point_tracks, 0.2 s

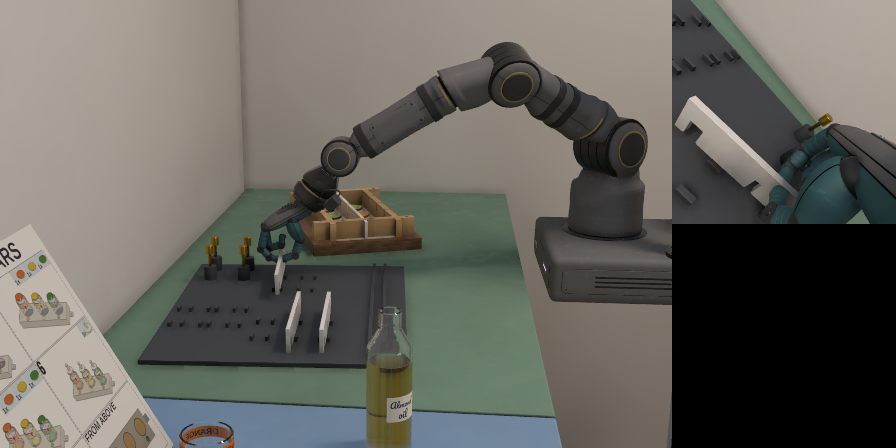R -98 68 1658, 0 97 25, -100 -1 5, 0, tips 15 31 90, 16 45 92, 6 36 55. Base. Camera 1370, -1 -97 -25
0: (278.0, 195.2, 1.628)
1: (284.9, 261.9, 1.658)
2: (273.6, 261.8, 1.659)
3: (0.015, 0.031, 0.090)
4: (0.016, 0.045, 0.092)
5: (0.006, 0.036, 0.055)
base: (0.000, 0.000, 0.000)

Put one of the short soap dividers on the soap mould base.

0: (277.9, 164.0, 1.615)
1: (284.8, 231.8, 1.645)
2: (273.4, 231.7, 1.646)
3: (0.015, 0.035, 0.089)
4: (0.017, 0.040, 0.089)
5: (0.006, 0.037, 0.054)
